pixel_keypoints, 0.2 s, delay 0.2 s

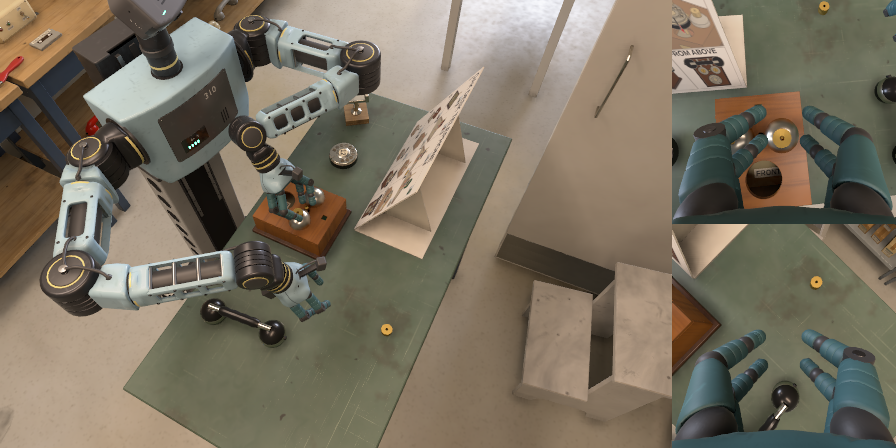R -45 152 1027, 45 36 82, 30 80 -52, 36, tips 19 -26 131, 19 26 131, -19 26 131, -19 -27 131. L -85 -38 1142, 46 69 57, -55 72 -42, 37, tips 19 27 131, 19 -26 131, -19 -26 131, -19 27 131. Base. Camera 1953, -5 -53 -85

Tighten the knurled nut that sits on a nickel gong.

R448583500474590498481621501t500500500i500500500m500500500r500500500 L435434472463490491463457500t500500500i500500500m500499500r500500500 B500500500
